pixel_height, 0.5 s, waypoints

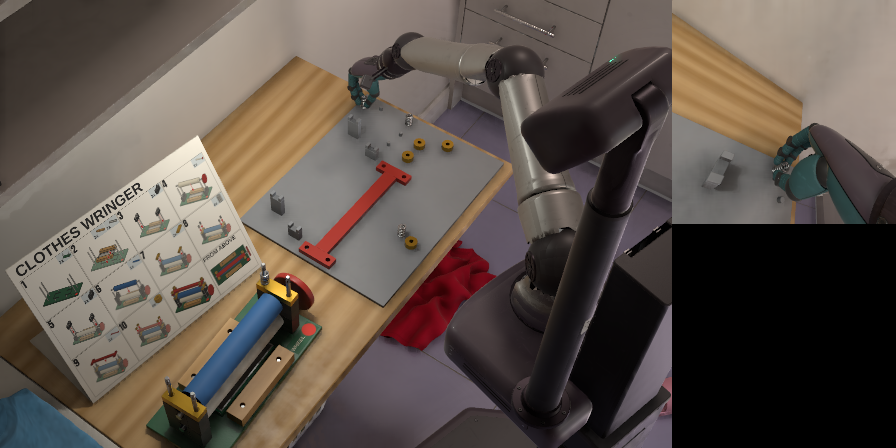R 65 1503 1559, 0 100 0, -70 0 72, 6, tips 16 36 123, 24 56 125, 6 60 125, -10 40 60, -21 40 54. Base. Camera 1534, 0 78 63, 100 0 0

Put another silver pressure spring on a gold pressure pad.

R363092059500500500494t500516495i498493497m499489495r500501497l500501497 B500500500
